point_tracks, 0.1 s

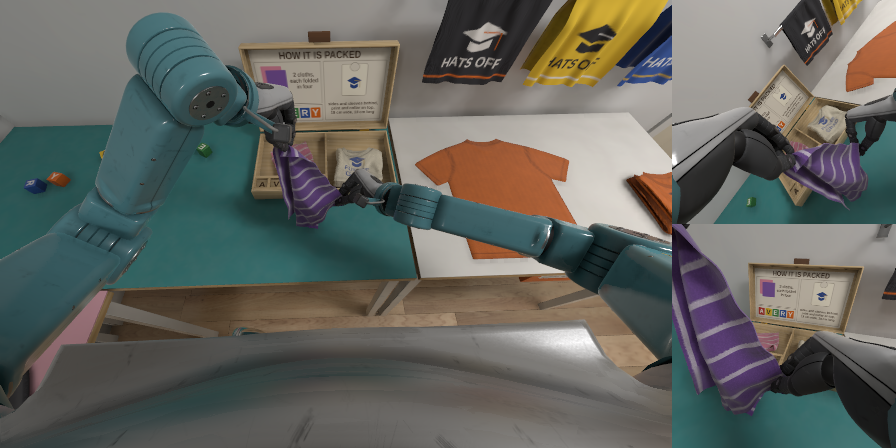R 9 -60 609, -63 34 70, 4 -88 47, 0, tips 15 40 126, 22 51 126, 5 51 126. L -92 -143 450, 2 42 91, -27 88 -40, 0, tips 16 -43 122, 20 -56 125, 4 -54 123. Base. Head -3 61. Camera 1420, 0 -49 -87
0: (375.5, 174.4, 0.525)
1: (338.6, 201.8, 0.604)
2: (338.9, 194.8, 0.613)
3: (0.015, 0.040, 0.126)
4: (0.022, 0.051, 0.126)
5: (0.005, 0.051, 0.126)
10: (265.2, 79.3, 0.341)
11: (281.4, 146.8, 0.446)
12: (285.3, 138.5, 0.454)
13: (0.016, -0.043, 0.122)
14: (0.020, -0.056, 0.125)
15: (0.004, -0.054, 0.123)
base: (0.000, 0.000, 0.000)
head: (-0.045, 1.062)

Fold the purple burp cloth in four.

0: (377.5, 163.0, 0.508)
1: (343.6, 194.9, 0.593)
2: (343.6, 187.9, 0.602)
3: (0.017, 0.063, 0.118)
4: (0.020, 0.036, 0.120)
5: (0.005, 0.044, 0.123)
10: (254.0, 77.7, 0.346)
11: (272.7, 144.4, 0.451)
12: (276.5, 136.1, 0.459)
13: (0.017, -0.053, 0.118)
14: (0.020, -0.046, 0.121)
15: (0.004, -0.053, 0.123)
